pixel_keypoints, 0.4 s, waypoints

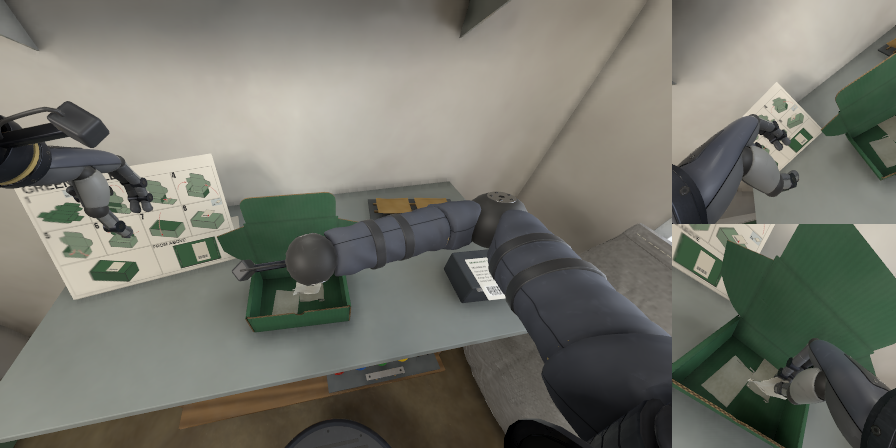R -68 119 552, 1 71 70, -19 -69 70, 0, tips 14 38 125, 21 51 126, 4 50 126, -13 47 121, -28 49 109. L -309 -11 369, 0 71 70, 16 69 -70, 40, tips 15 -19 124, 24 -74 125, 6 -74 125, -10 -40 66, -21 -39 60. Base. Camera 1427, 0 -71 -70

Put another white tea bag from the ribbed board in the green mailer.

R468556598473605585472594583t503519493i499490496m501495497r500500500l500500500 L238375500288509495306467504t500500500i500500500m500501500l500500500 B500500500
